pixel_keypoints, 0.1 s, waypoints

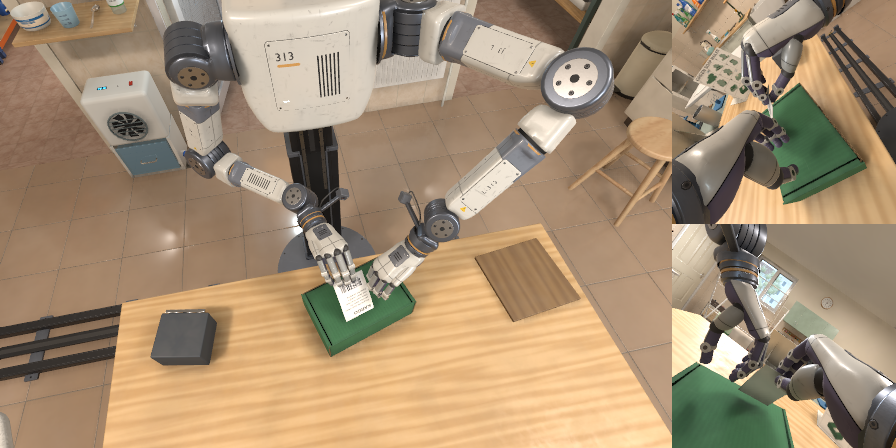R 29 123 867, 37 90 22, 30 11 -95, 0, tips 15 42 124, 21 53 125, 4 54 125, -12 51 121, -27 51 109. L 121 133 910, 3 57 82, 89 -39 23, 36, tips 15 -22 124, 21 -73 125, 4 -73 126, -13 -73 122, -28 -75 109. Base. Camera 1762, -4 -56 -82

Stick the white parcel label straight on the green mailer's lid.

R492516510510583511513587511t501507497i500494498m500497498r500500500l500500500 L553543500560572501538589499t500500500i500501500m500500500r500500500l500500500 B500500500
